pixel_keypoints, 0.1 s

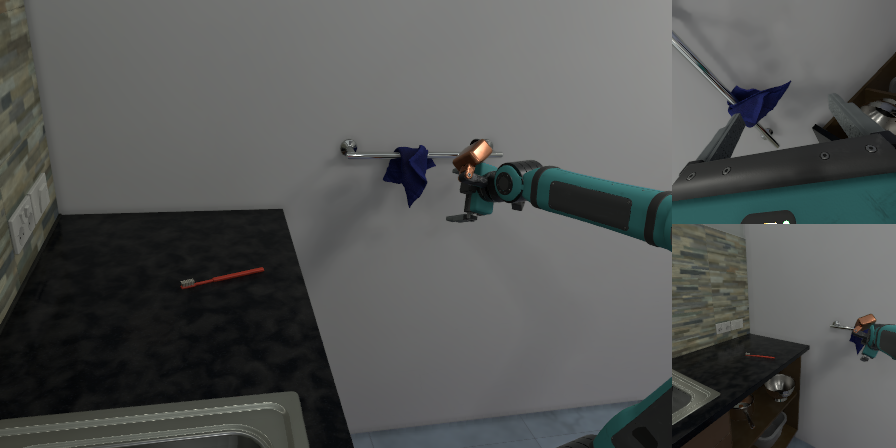R 292 -71 1372, -41 8 91, -16 97 -16, 110. Camera 657, 7 -90 -44

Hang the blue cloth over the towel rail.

R654444491624416492617494491
